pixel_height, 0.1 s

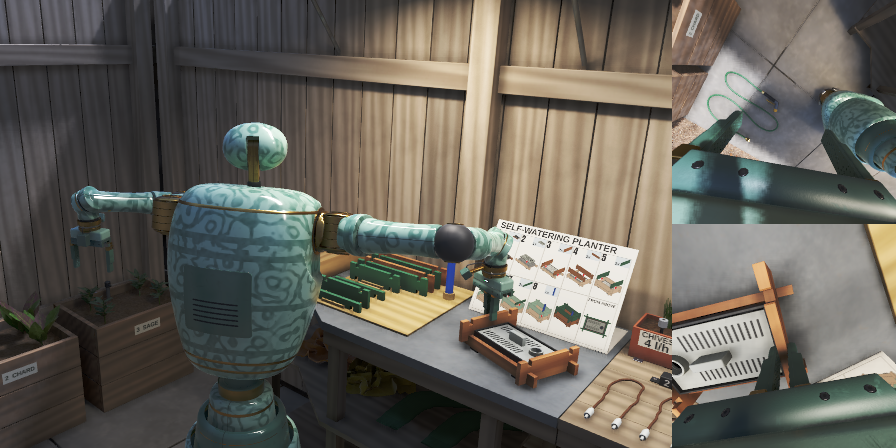R 450 734 1587, 3 100 1, -47 0 88, 12. L -738 714 1827, 0 100 0, 96 0 -27, 110. Base. Camera 813, 1 29 96, 100 -3 0

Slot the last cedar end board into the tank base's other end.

R489319064500500501488 L093264100500500500500 B500500500
